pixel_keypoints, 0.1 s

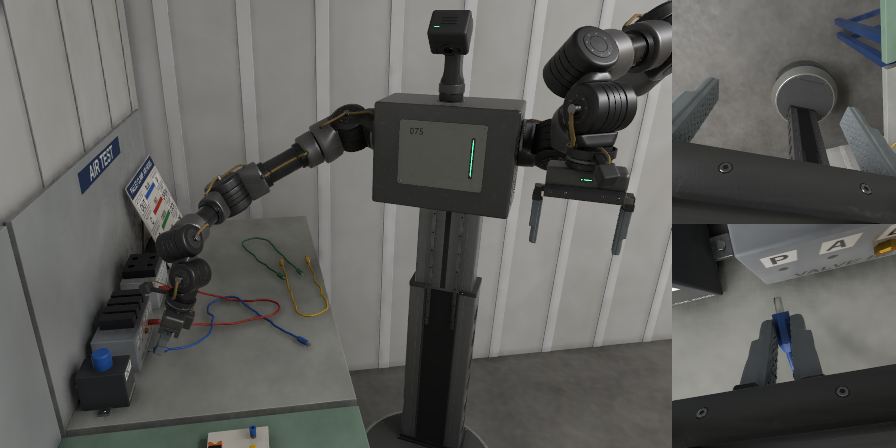R -424 298 1262, -43 86 28, -15 -37 92, 13. L 378 25 829, 0 93 38, -92 -14 36, 110. Base. Camera 1710, 0 -93 -38

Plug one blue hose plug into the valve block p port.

R336620505319683510321676500 L749414500 B500500500
